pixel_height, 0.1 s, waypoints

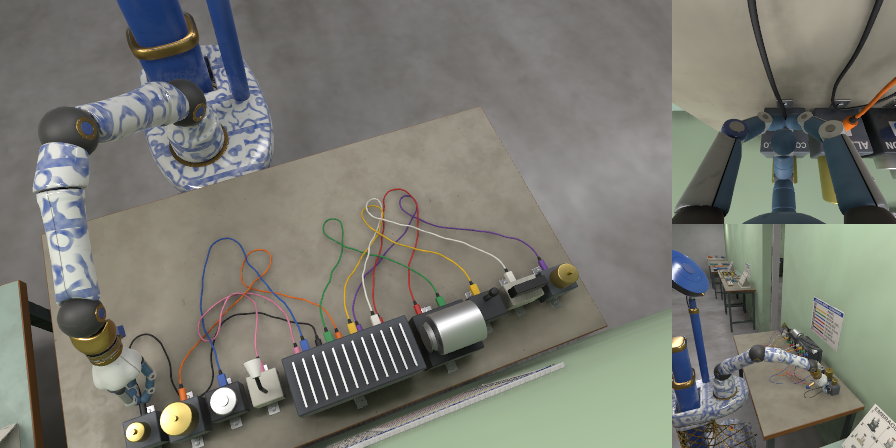R -376 1041 55, 18 85 -50, 96 -26 -11, 9, tips 0 -7 143, 7 6 145, 18 -11 95. Base. Camera 1086, 2 92 40, 100 -2 0

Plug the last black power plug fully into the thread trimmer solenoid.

R140403045498500500509t500523483i480486484m500500500 B500500501
